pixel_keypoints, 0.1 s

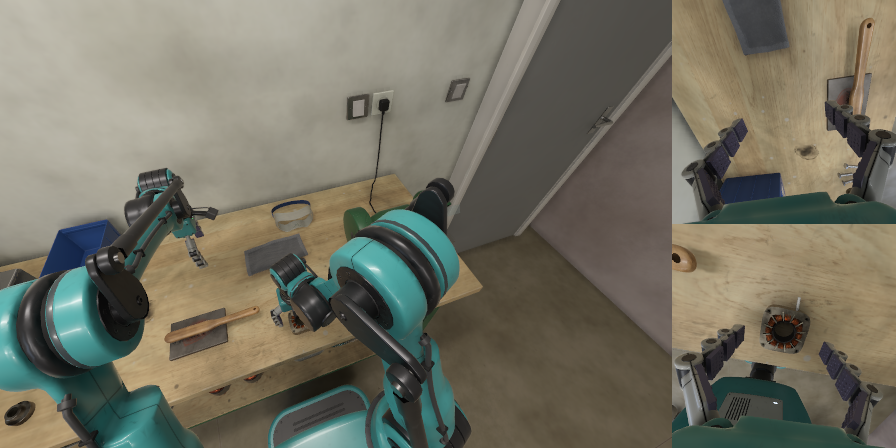R -106 274 798, 0 65 76, 94 -26 22, 106. L -403 78 805, 0 65 76, 40 69 -60, 110. Camera 837, 0 -65 -76

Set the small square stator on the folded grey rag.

R459609503444645504482626501 L349498500
